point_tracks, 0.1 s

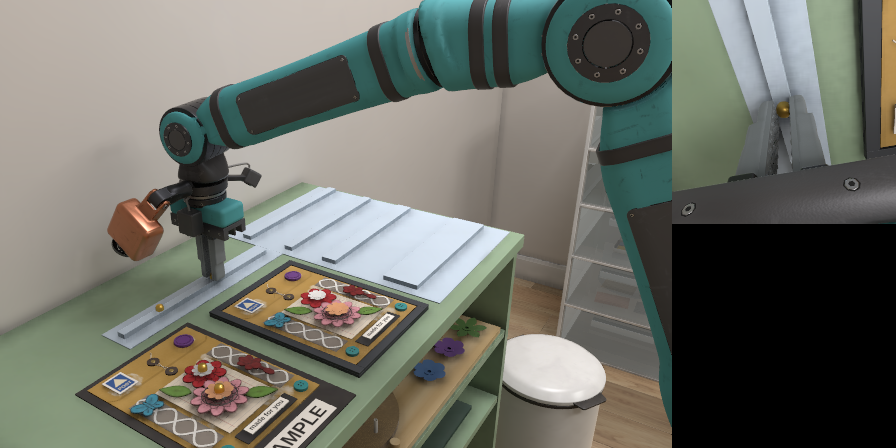R -192 71 997, 2 91 42, 83 22 -52, 11. Camera 494, -2 -91 -42
0: (204.3, 197.7, 0.947)
1: (205.0, 266.2, 1.005)
2: (219.3, 271.3, 0.989)

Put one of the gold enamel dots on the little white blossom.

0: (205.3, 192.9, 0.942)
1: (206.5, 262.2, 0.999)
2: (219.5, 266.8, 0.985)
